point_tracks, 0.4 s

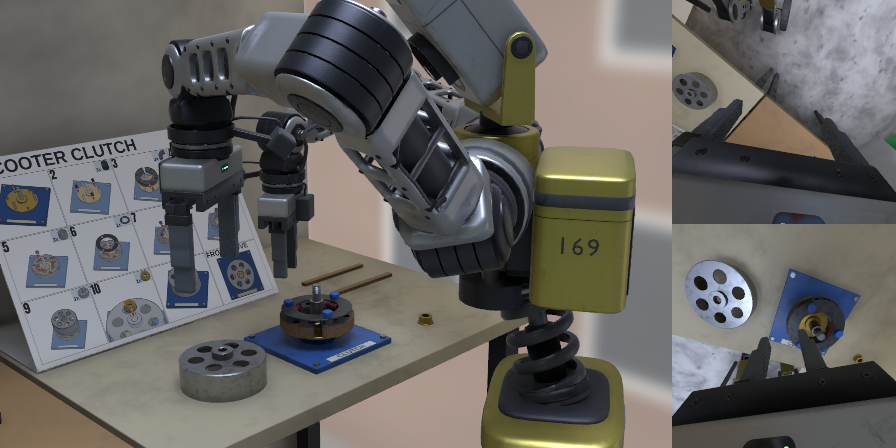R -79 64 1456, 1 96 28, 25 -27 93, 39. L -138 42 1015, 1 96 28, -27 27 -92, 110. Base. Camera 618, -1 -96 -28
0: (282.1, 189.2, 1.423)
1: (278.6, 270.3, 1.429)
2: (289.9, 258.3, 1.484)
10: (201.7, 153.2, 0.982)
11: (182.1, 281.6, 0.955)
12: (229.7, 244.5, 1.076)
base: (0.000, 0.000, 0.000)

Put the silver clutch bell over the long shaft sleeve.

0: (239.2, 217.1, 1.368)
1: (235.3, 302.0, 1.371)
2: (249.1, 286.9, 1.432)
10: (201.7, 153.8, 0.982)
11: (182.3, 282.3, 0.956)
12: (229.7, 244.9, 1.076)
